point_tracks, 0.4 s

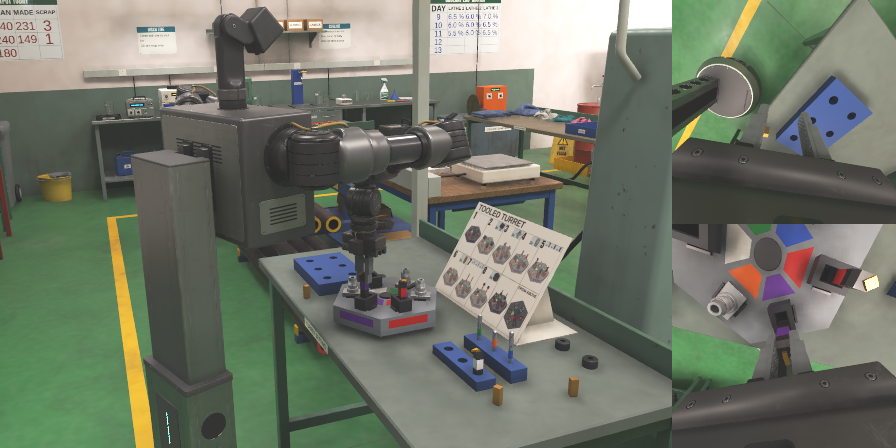R 74 142 1726, 2 96 28, 77 16 -62, 16. L -214 -34 2057, 3 96 27, 70 -21 68, 40. Base. Camera 751, -2 -96 -27
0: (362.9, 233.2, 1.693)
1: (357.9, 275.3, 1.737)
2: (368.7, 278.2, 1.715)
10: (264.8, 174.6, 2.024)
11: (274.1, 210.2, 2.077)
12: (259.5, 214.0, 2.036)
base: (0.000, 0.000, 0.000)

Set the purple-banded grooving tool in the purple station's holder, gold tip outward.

0: (362.6, 239.7, 1.697)
1: (360.0, 282.1, 1.736)
2: (366.0, 283.8, 1.724)
10: (264.7, 174.6, 2.024)
11: (274.0, 210.2, 2.077)
12: (259.4, 214.0, 2.036)
